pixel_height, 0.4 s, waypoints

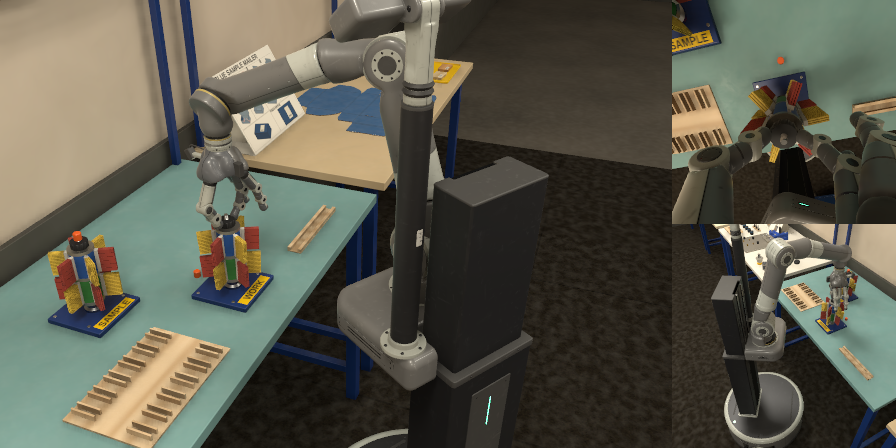R -260 775 1341, 0 100 0, 59 0 80, 32, tips 0 -29 175, 30 95 176, 0 26 178, -30 95 177. Base. Camera 986, 0 51 86, 100 1 0

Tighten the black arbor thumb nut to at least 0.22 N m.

R225215211500591500485t500516495i500500500m500476491r500500500
